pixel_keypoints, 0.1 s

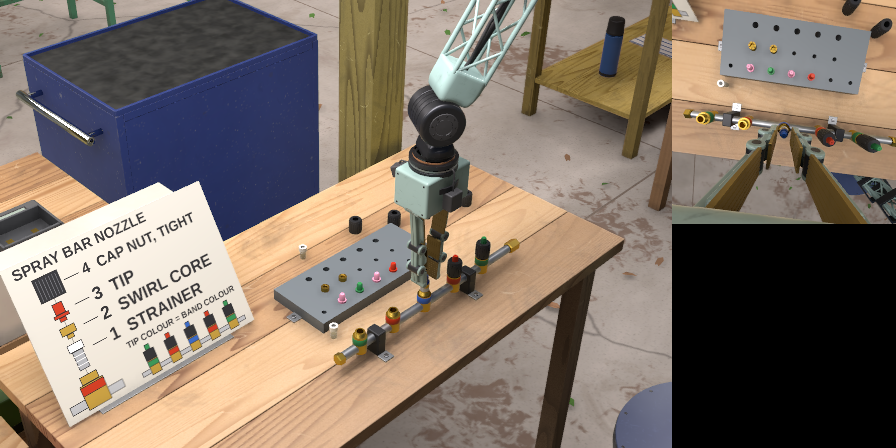R 175 90 1849, 0 82 57, 72 -40 57, 26. Base. Camera 1248, 0 -82 -57

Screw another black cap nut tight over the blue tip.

R594475497582560496597545497 B500500500
